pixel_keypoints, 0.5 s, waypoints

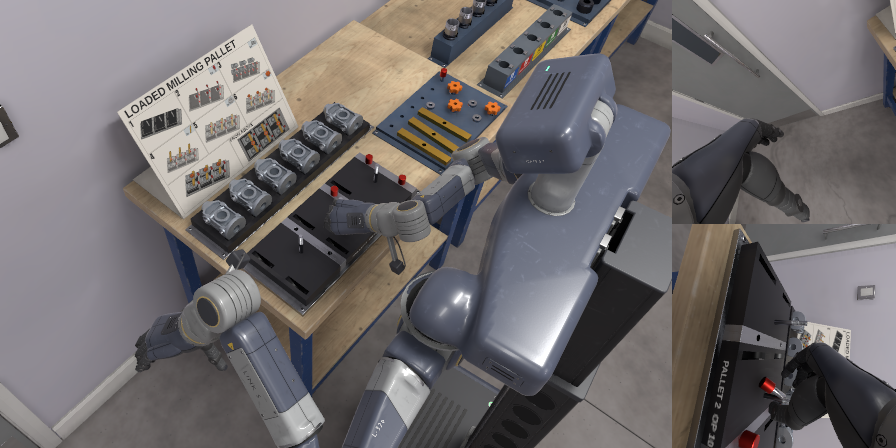R 14 -12 1429, -13 -16 98, -99 11 -11, 24, tips 15 19 124, 15 74 125, 6 43 74, -10 40 66, -21 39 60. L -242 217 1000, 4 69 72, 97 15 -20, 96, tips 15 12 123, 21 -106 124, 4 -106 125, -13 -107 122, -28 -104 102. Base. Camera 1215, 3 -59 -81

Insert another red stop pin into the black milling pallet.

R510511513512498512497499513t500500500i500500500m500500500r500500499l500500500 L334633500 B500500500
